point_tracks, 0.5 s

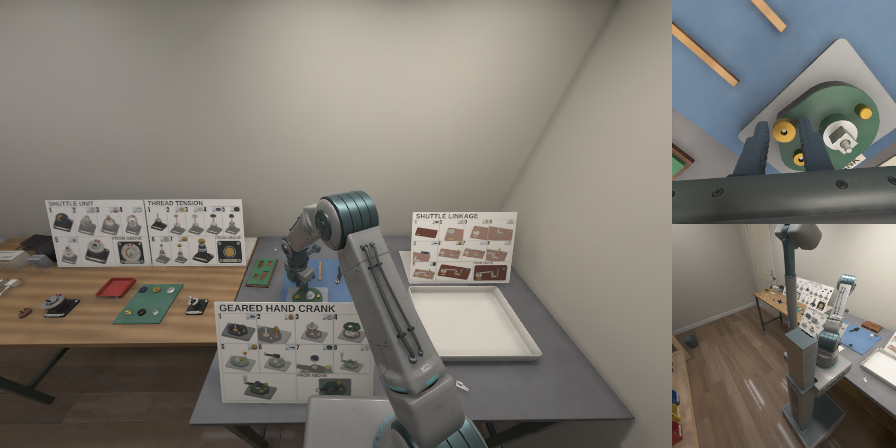R -132 239 864, 0 78 63, 77 40 -49, 29. Base. Camera 788, 0 -78 -62
0: (297.5, 264.5, 0.788)
1: (296.5, 281.6, 0.876)
2: (305.3, 288.4, 0.852)
base: (0.000, 0.000, 0.000)

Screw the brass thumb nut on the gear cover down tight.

0: (297.5, 264.5, 0.788)
1: (294.9, 287.7, 0.854)
2: (306.7, 282.5, 0.873)
